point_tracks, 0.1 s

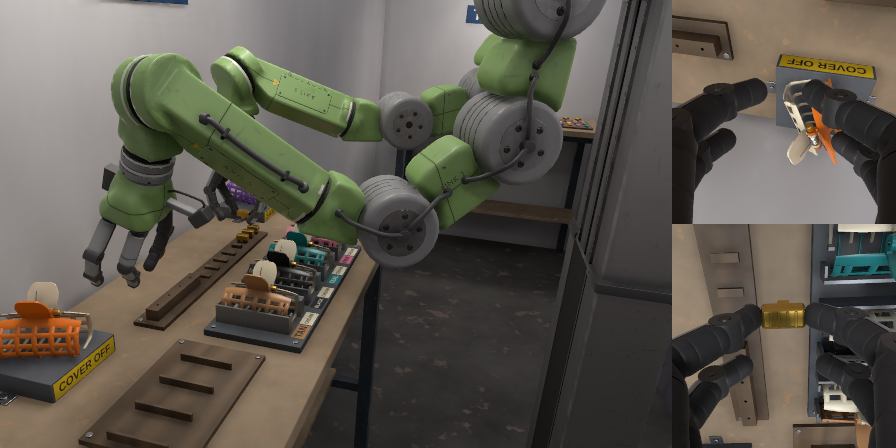R -181 -22 1029, -5 93 35, 96 14 -24, 23, tips 18 -20 147, 18 20 147, -18 29 147, -18 -29 147. L -272 53 720, -33 77 55, -26 49 -83, 20, tips 19 18 147, 18 -18 147, -18 -40 147, -18 41 147. Base. Camera 1333, 4 -94 -35
0: (238.2, 149.1, 0.986)
1: (228.7, 210.0, 1.034)
2: (249.8, 213.1, 1.024)
3: (0.018, -0.020, 0.147)
4: (0.018, 0.020, 0.147)
5: (-0.018, 0.029, 0.147)
6: (-0.018, -0.029, 0.147)
10: (141.3, 190.8, 0.654)
11: (119.8, 271.9, 0.703)
12: (137.4, 255.2, 0.737)
13: (0.019, 0.018, 0.147)
14: (0.018, -0.018, 0.147)
15: (-0.018, -0.040, 0.147)
16: (-0.018, 0.041, 0.147)
base: (0.000, 0.000, 0.000)

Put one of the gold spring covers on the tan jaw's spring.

0: (242.4, 156.4, 0.940)
1: (236.3, 220.7, 0.985)
2: (251.0, 222.7, 0.978)
3: (0.018, -0.016, 0.145)
4: (0.018, 0.014, 0.145)
5: (-0.018, 0.029, 0.146)
6: (-0.018, -0.030, 0.147)
10: (141.4, 190.7, 0.654)
11: (119.9, 271.8, 0.704)
12: (137.4, 255.1, 0.737)
15: (-0.018, -0.041, 0.147)
